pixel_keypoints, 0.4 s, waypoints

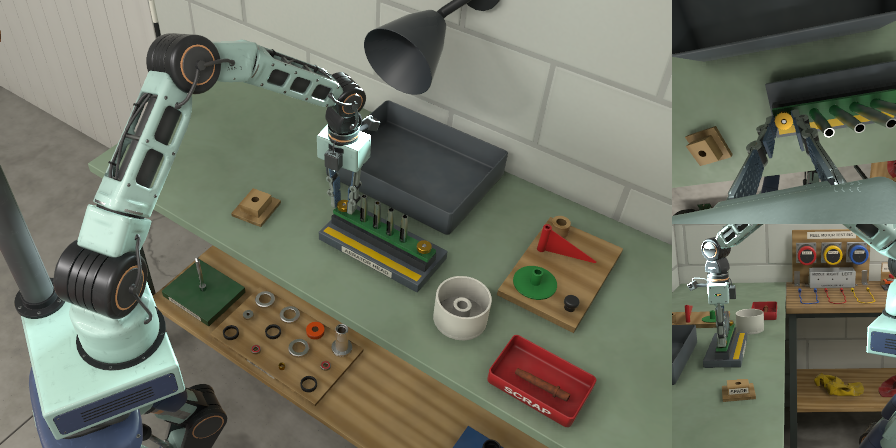R 17 -51 1635, 1 70 72, 86 37 -37, 28. Base. Camera 2025, -1 -70 -71

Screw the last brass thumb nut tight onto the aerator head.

R507401500499453503517473495 B500500500
